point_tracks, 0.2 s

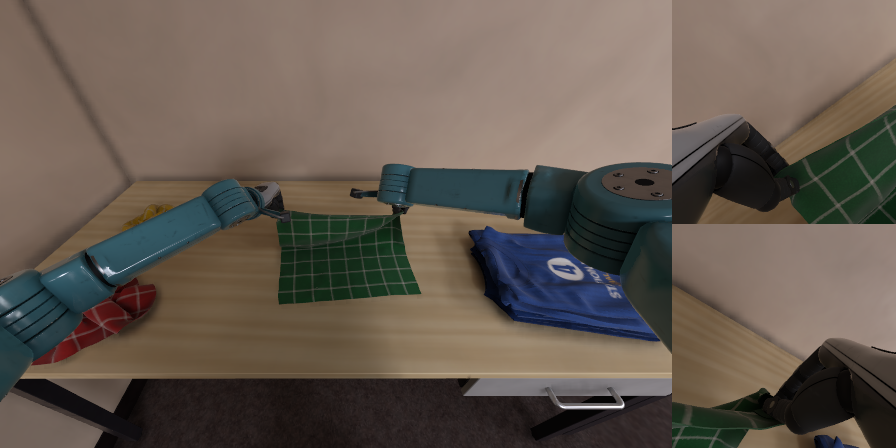R 169 -37 669, 13 59 80, 45 -75 48, 0, tips 22 44 123, 16 56 125, 4 48 122. L -142 -24 653, 14 51 85, 1 86 -52, 0, tips 15 -44 123, 17 -54 125, 4 -49 123. Base. Head 0 40. Camera 1341, 0 -77 -64
0: (403.5, 175.1, 0.573)
1: (398.1, 211.6, 0.664)
2: (400.6, 206.1, 0.673)
3: (0.022, 0.044, 0.123)
4: (0.016, 0.056, 0.125)
5: (0.004, 0.048, 0.122)
10: (261.7, 183.5, 0.551)
11: (279.1, 217.0, 0.647)
12: (279.9, 210.4, 0.658)
13: (0.015, -0.044, 0.123)
14: (0.017, -0.054, 0.125)
15: (0.004, -0.049, 0.123)
base: (0.000, 0.000, 0.000)
head: (-0.001, 0.698)

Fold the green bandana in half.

0: (405.3, 184.3, 0.568)
1: (399.7, 219.2, 0.660)
2: (402.2, 213.4, 0.670)
3: (0.019, 0.064, 0.113)
4: (0.019, 0.037, 0.117)
5: (0.005, 0.046, 0.121)
10: (262.8, 194.2, 0.544)
11: (279.8, 225.0, 0.644)
12: (280.5, 218.1, 0.653)
13: (0.019, -0.066, 0.112)
14: (0.020, -0.036, 0.117)
15: (0.005, -0.045, 0.121)
